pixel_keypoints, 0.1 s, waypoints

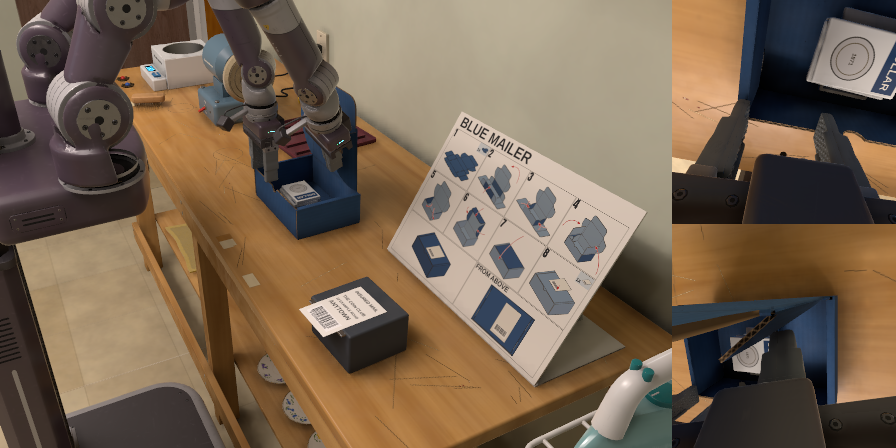R -4 -123 1343, 14 55 82, 56 64 -53, 0. L -155 -119 1438, -1 84 54, 49 47 -73, 60. Base. Camera 724, 0 -86 -52

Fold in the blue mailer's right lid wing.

R494341515500396514506404515 L425345503436433501420408504 B500500500
